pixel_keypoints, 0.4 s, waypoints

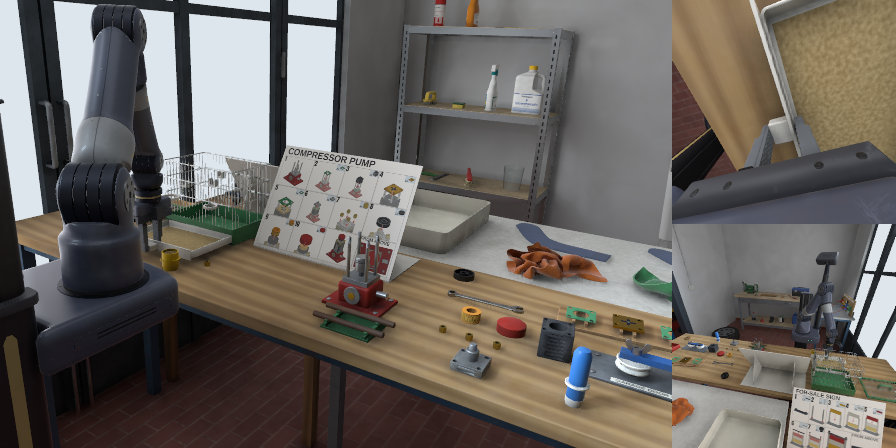R -481 54 1448, -5 95 30, 51 -24 83, 32. Base. Camera 1362, 4 -95 -30

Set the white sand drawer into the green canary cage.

R327457530327524539332521520 B500500500
